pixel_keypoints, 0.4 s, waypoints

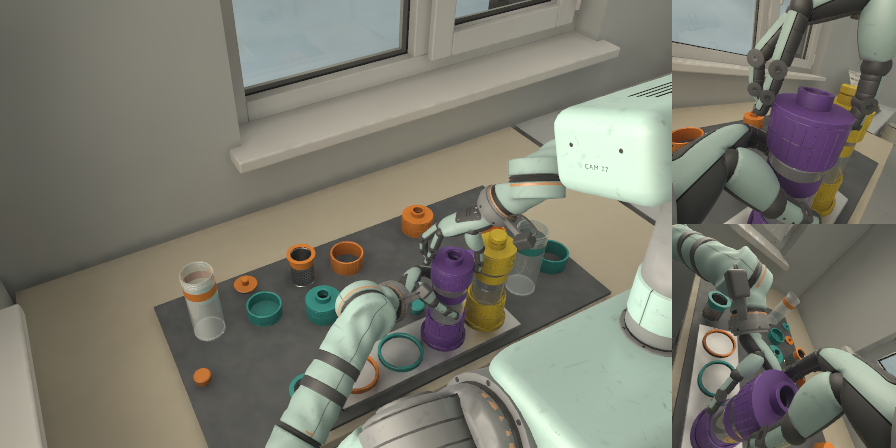R 188 61 973, 2 76 65, -95 -18 24, 68, tips 13 0 105, 18 80 107, 4 81 106. L 188 120 1024, 84 36 41, 10 65 -76, 70, tips 13 2 105, 18 -81 106, 3 -80 105. Base. Camera 886, -3 -76 -65

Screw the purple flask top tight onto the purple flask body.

R623470501641564501590549500t500504500i500507498m500493500 L554571500615631504604579497t500497500i500503500m500508500 B500500500
